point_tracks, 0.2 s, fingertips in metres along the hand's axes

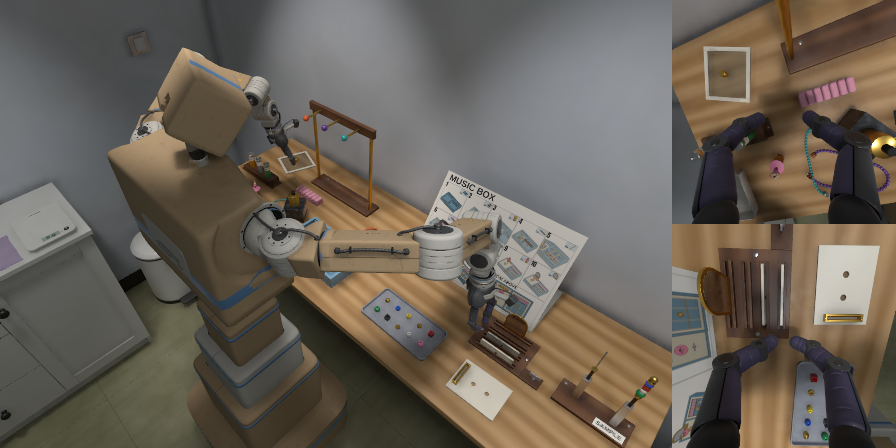R 377 256 1128, 18 81 55, -72 49 -49, 13, tips 0 -15 146, 0 14 147. L -171 -246 1607, 26 52 81, 48 66 -58, 44, tips 0 30 146, 0 -30 146. Base. Camera 1069, -4 -73 -69
0: (481.2, 288.2, 1.062)
1: (484.4, 318.3, 1.136)
2: (477.3, 326.0, 1.120)
3 thumb: (0.000, -0.015, 0.146)
4 index: (0.000, 0.014, 0.147)
10: (276.6, 133.7, 1.510)
11: (292.1, 161.2, 1.589)
12: (284.9, 151.3, 1.626)
13 thumb: (0.000, 0.030, 0.146)
14 index: (0.000, -0.030, 0.146)
base: (0.000, 0.000, 0.000)

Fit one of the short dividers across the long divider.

0: (491.3, 296.2, 1.056)
1: (494.2, 325.7, 1.131)
2: (487.4, 333.7, 1.115)
4 index: (0.000, 0.015, 0.147)
10: (276.7, 133.6, 1.510)
11: (292.1, 161.1, 1.589)
12: (284.9, 151.2, 1.626)
base: (0.000, 0.000, -0.001)
